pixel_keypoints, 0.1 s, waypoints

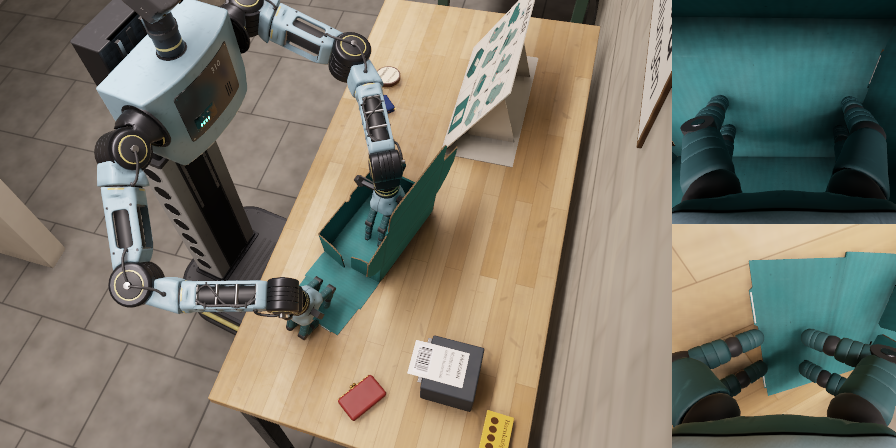R -44 205 1446, 29 26 92, 52 -85 8, 31, tips 19 -25 109, 19 23 109, -19 23 109, -19 -25 109. L 133 -10 1547, 10 54 84, 58 -72 39, 112, tips 19 67 130, 19 -66 131, -19 -66 131, -19 67 131. Base. Camera 2119, -10 -54 -84

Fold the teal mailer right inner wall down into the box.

R465613502478635503487611502t500501502i500500500m500500501r500500501 L550455505565468504537523505t500498500i500499500m500499499r500498500 B500500500
